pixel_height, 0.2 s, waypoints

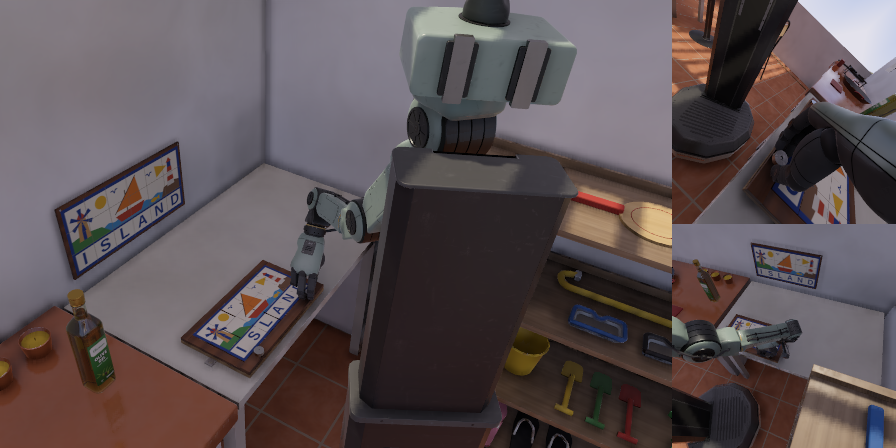R 10 1100 1173, -1 100 0, -28 0 -96, 24, tips 19 34 148, 31 78 150, 8 78 150, -14 48 79. Base. Camera 1145, 5 59 81, 100 -8 0

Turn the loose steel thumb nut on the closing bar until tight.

R309289045500489499494t500501500i500495500m500495500 B500500500
